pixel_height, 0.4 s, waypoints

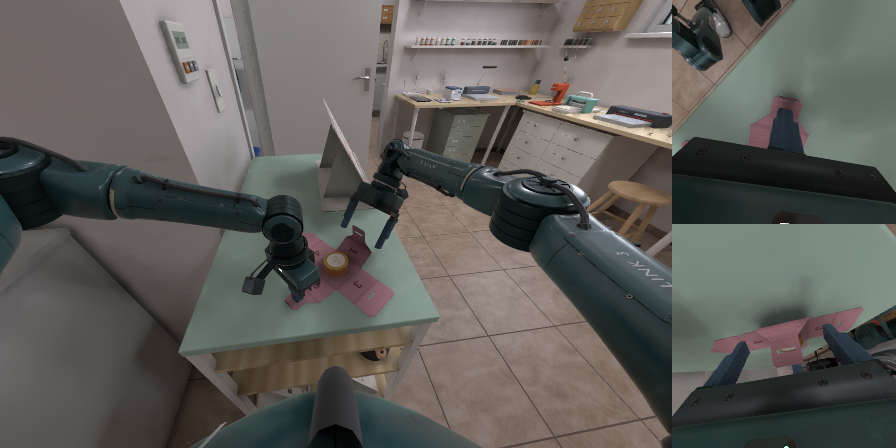R 65 379 432, -41 81 -42, 71 -1 -71, 104. L -84 425 282, 0 100 0, -70 0 71, 0. Base. Head 0 39. Camera 439, 0 63 78, 100 0 0

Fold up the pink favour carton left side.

R362235047493500506500 L297296007500500500500 B500500500 E500500
